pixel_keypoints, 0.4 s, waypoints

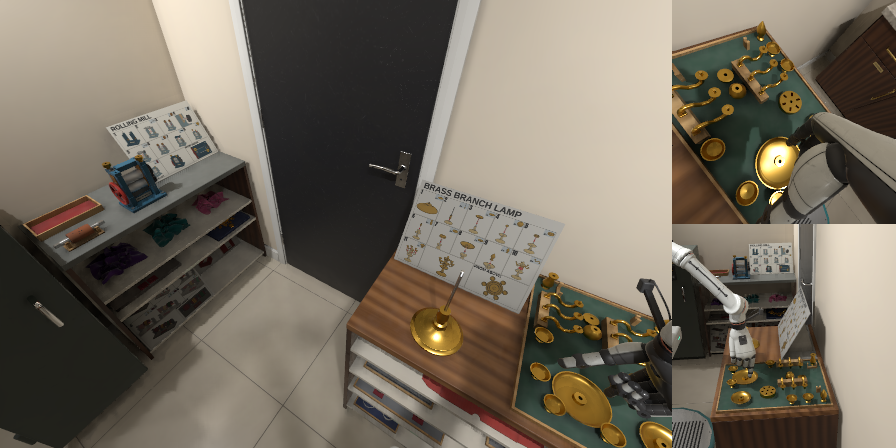R 590 355 672, -49 55 68, 83 53 17, 93, tips 21 -12 176, 21 142 178, 9 62 106, -14 57 94, -30 56 85. Base. Camera 1591, 0 -75 -66

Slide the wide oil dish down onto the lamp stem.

R826722503748732460765736526t500500500i500502499m500500500r500500500l500500500 B500500500
